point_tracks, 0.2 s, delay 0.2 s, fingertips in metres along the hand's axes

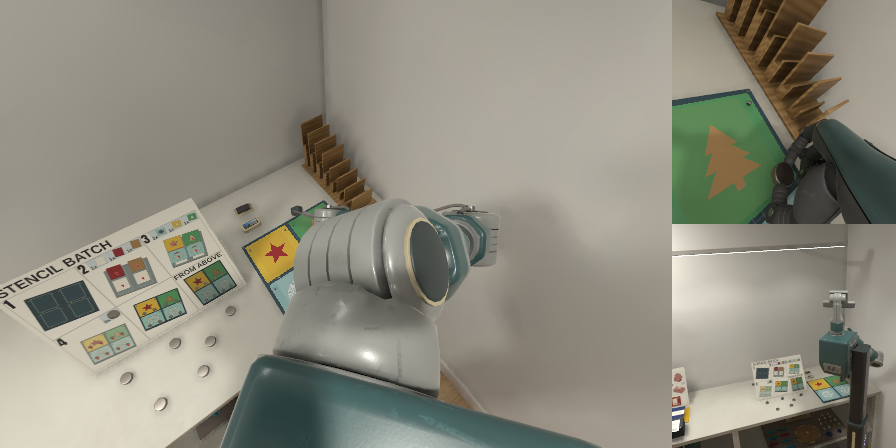R 5 18 897, -1 54 84, 39 -77 50, 12, tips 17 27 107, 17 65 108, 7 44 65, -10 42 57, -22 41 52. Base. Head -77 57. Camera 786, 0 -55 -84
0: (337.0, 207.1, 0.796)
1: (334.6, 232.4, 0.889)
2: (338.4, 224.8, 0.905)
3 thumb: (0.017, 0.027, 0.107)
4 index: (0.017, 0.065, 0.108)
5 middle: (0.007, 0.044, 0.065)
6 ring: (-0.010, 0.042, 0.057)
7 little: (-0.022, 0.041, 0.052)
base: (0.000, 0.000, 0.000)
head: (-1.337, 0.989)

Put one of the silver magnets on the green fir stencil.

0: (336.6, 210.7, 0.812)
1: (335.0, 233.7, 0.908)
2: (337.3, 229.0, 0.918)
3 thumb: (0.017, 0.029, 0.105)
4 index: (0.019, 0.060, 0.107)
7 little: (-0.021, 0.041, 0.053)
